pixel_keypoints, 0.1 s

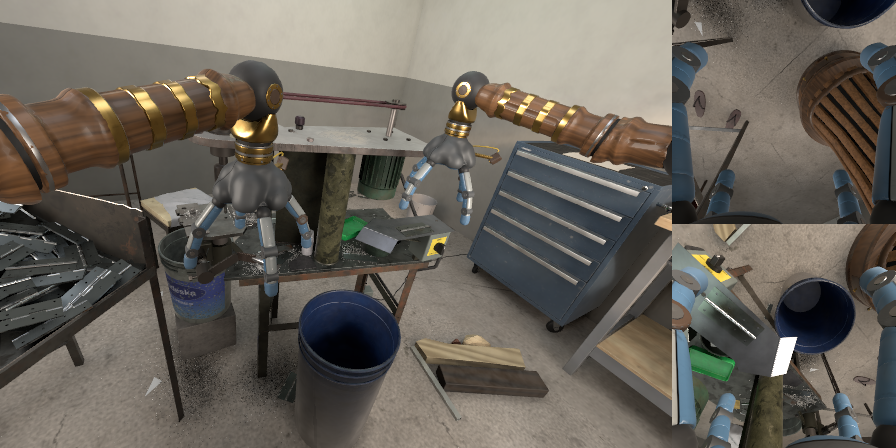R 273 -67 840, -14 86 48, -87 12 -47, 195, tips 0 -110 179, 109 0 179, 0 109 179, -109 0 179. L -158 50 580, -14 86 48, 87 -12 47, 195, tips 0 110 179, 110 0 179, 0 -110 179, -110 0 179. Camera 643, 14 -86 -49

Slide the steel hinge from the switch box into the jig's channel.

R608411510620467509565478510 L418466516467534514357564516
